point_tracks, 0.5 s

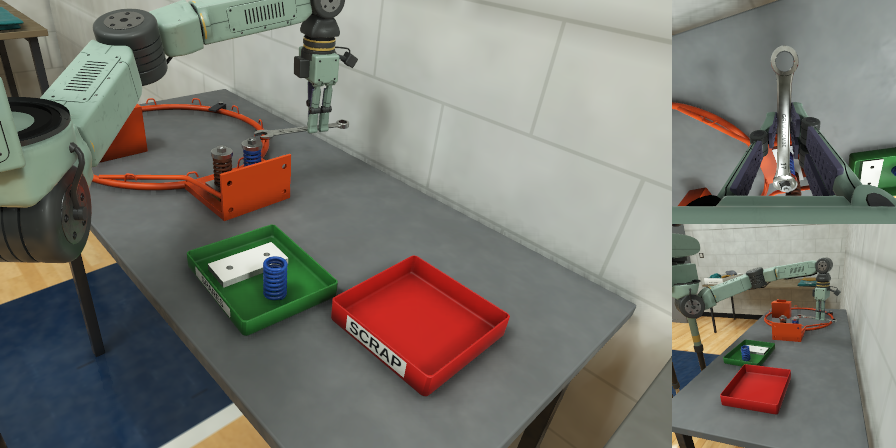R -44 -218 1078, -7 84 53, 46 50 -74, 17. Base. Camera 536, 7 -84 -54
0: (317.2, 63.6, 1.014)
1: (310.6, 117.6, 1.091)
2: (318.0, 123.7, 1.064)
base: (0.000, 0.000, 0.000)

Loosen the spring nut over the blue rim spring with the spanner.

0: (316.1, 66.8, 1.016)
1: (311.2, 121.8, 1.087)
2: (315.1, 125.2, 1.072)
